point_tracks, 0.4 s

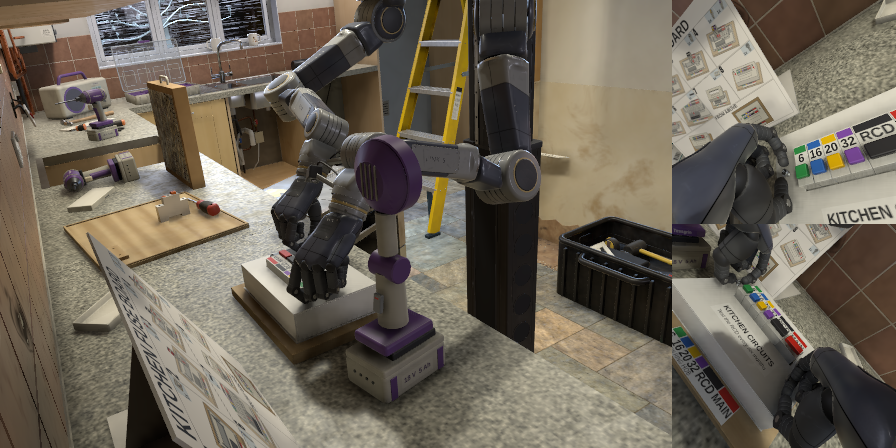R -59 51 1054, 10 93 36, -64 34 -69, 0, tips 18 41 104, 19 53 104, 7 43 70, -10 41 62, -22 40 56. L -19 118 862, 10 92 37, 71 -33 62, 2, tips 13 -36 105, 23 -61 108, 6 -44 74, -10 -42 66, -22 -40 59. Base. Camera 1402, -10 -92 -37
0: (296.1, 190.1, 1.010)
1: (307.6, 247.9, 1.061)
2: (300.5, 251.8, 1.047)
3: (0.018, 0.041, 0.104)
4: (0.019, 0.053, 0.104)
5: (0.007, 0.043, 0.070)
6: (-0.010, 0.041, 0.062)
7: (-0.022, 0.040, 0.056)
10: (313.4, 228.3, 0.817)
11: (327.5, 296.0, 0.869)
12: (317.5, 301.9, 0.855)
13: (0.013, -0.036, 0.105)
14: (0.023, -0.061, 0.108)
15: (0.006, -0.044, 0.074)
16: (-0.010, -0.042, 0.066)
17: (-0.022, -0.040, 0.059)
base: (0.000, 0.000, 0.000)

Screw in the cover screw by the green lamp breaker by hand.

0: (297.1, 194.4, 1.014)
1: (308.8, 251.4, 1.065)
2: (301.5, 255.5, 1.051)
3: (0.018, 0.039, 0.106)
4: (0.018, 0.056, 0.107)
5: (0.006, 0.044, 0.070)
7: (-0.021, 0.040, 0.056)
10: (313.0, 228.6, 0.817)
11: (326.8, 296.5, 0.868)
12: (317.5, 301.9, 0.856)
13: (0.019, -0.043, 0.103)
14: (0.019, -0.053, 0.106)
